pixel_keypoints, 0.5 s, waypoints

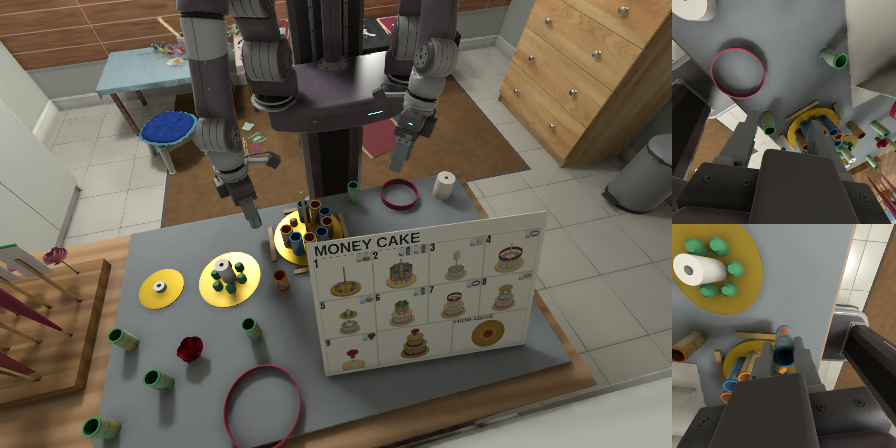R -211 -35 780, 3 59 80, -47 -70 54, 26. L 150 -150 760, -17 74 65, -43 54 -73, 62. Base. Camera 725, -3 -59 -81

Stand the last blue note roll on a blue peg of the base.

R421409461428474469438457463 L639345594614421596602391580 B500500500
